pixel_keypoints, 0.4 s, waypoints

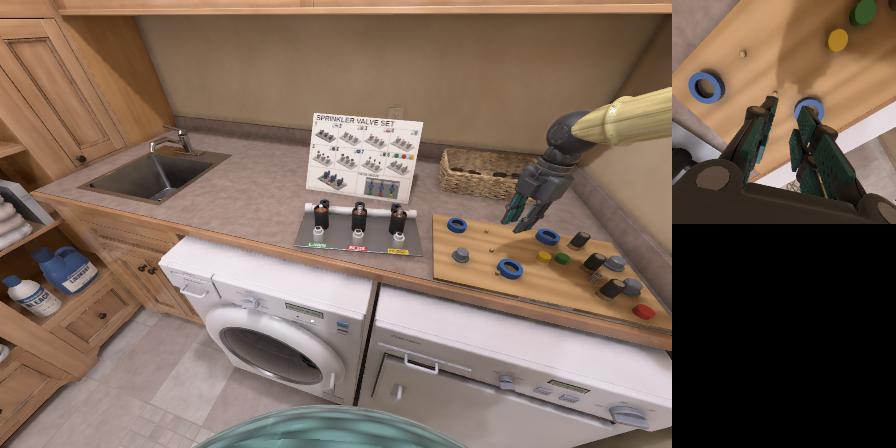R 478 -8 644, -1 76 65, 33 61 -71, 26. Base. Camera 558, 0 -76 -65

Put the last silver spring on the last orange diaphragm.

R769460450729510458740528453 B500500500
